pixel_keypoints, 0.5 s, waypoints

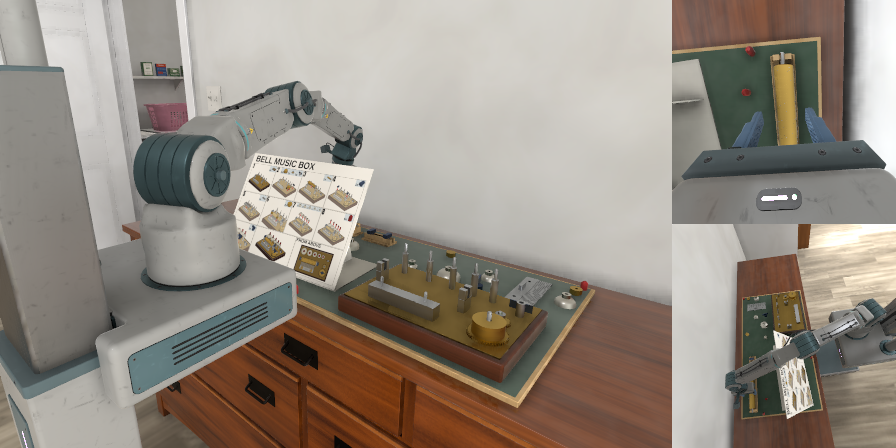R -8 -79 1377, -21 86 47, 66 -23 71, 60. Base. Camera 462, 0 -95 -31

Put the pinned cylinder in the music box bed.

R503418505487471506503463505 B500500499
